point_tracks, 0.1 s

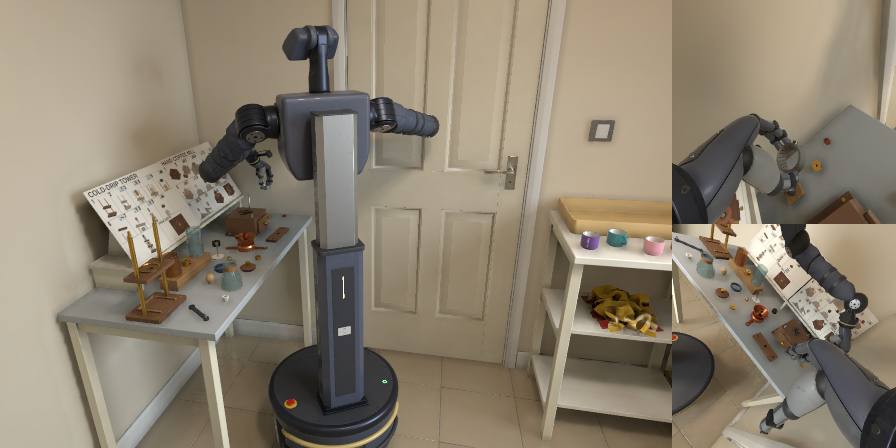R -30 -231 1957, 2 93 36, -99 7 -10, 96, tips 15 -12 123, 21 106 124, 4 106 125, -13 107 122, -28 104 102. L -332 -186 2171, 3 93 36, -38 34 -86, 38, tips 15 -18 124, 24 -72 125, 6 -71 125, -10 -42 56, -22 -42 51. Base. Camera 1541, -3 -93 -36
0: (327.0, 140.7, 1.913)
1: (341.4, 168.1, 1.963)
2: (314.3, 169.5, 1.951)
3: (0.015, -0.012, 0.123)
4: (0.021, 0.106, 0.124)
5: (0.004, 0.106, 0.125)
6: (-0.013, 0.107, 0.122)
7: (-0.028, 0.104, 0.102)
10: (262.3, 158.5, 2.128)
11: (261.4, 185.1, 2.146)
12: (267.7, 181.8, 2.196)
13: (0.015, -0.018, 0.124)
14: (0.024, -0.072, 0.125)
15: (0.006, -0.071, 0.125)
16: (-0.010, -0.042, 0.056)
17: (-0.022, -0.042, 0.051)
base: (0.000, 0.000, 0.000)

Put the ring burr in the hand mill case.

0: (327.0, 140.6, 1.913)
1: (341.4, 168.0, 1.962)
2: (314.3, 169.5, 1.951)
10: (254.3, 159.1, 2.112)
11: (253.8, 185.6, 2.137)
12: (259.8, 183.3, 2.171)
13: (0.016, -0.035, 0.121)
14: (0.023, -0.064, 0.123)
15: (0.006, -0.062, 0.122)
16: (-0.010, -0.043, 0.056)
17: (-0.021, -0.042, 0.051)
